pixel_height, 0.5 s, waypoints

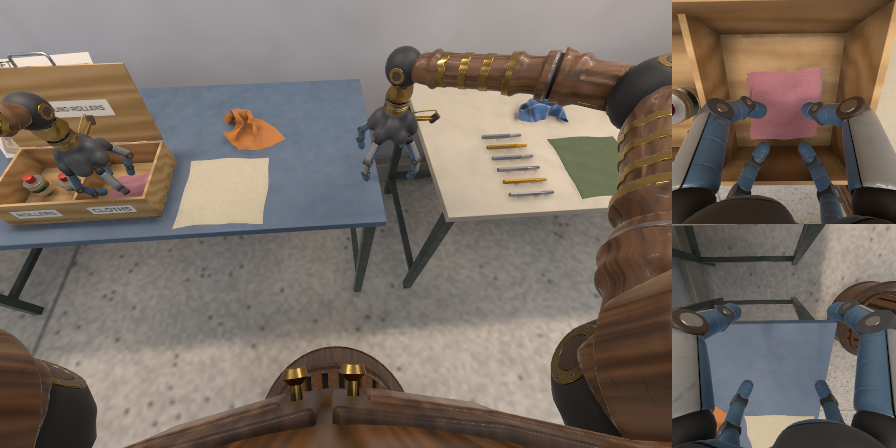R 150 653 623, 0 100 0, -66 0 -75, 160, tips 0 -90 179, 90 0 179, 0 90 179, -90 0 179. L -679 705 579, -1 99 12, 66 -9 74, 74, tips 0 47 179, 46 0 179, 0 -46 179, -46 0 179. Base. Camera 793, 0 86 52, 100 0 0

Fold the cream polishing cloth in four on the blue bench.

R384158140500500500499t500500499i500500500m500501500r500500500 L094168166500500500501t500500500i500500500m500500500r500500500
